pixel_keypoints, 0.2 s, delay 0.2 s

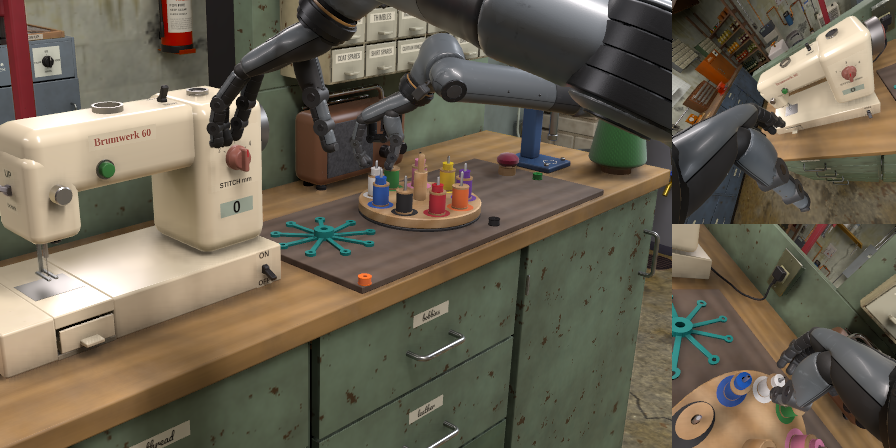R 74 -116 1611, -3 93 35, -91 -18 38, 30, tips 17 24 124, 26 70 125, 6 70 124, -13 40 67. L -64 -98 990, -1 94 34, 95 12 -29, 96, tips 17 13 122, 29 -106 123, 6 -107 125, -18 -107 121. Camera 538, 1 -94 -34

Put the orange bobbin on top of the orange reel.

R541299452550402455526397452t500500500i500500500m500500500r500500500 L441206500
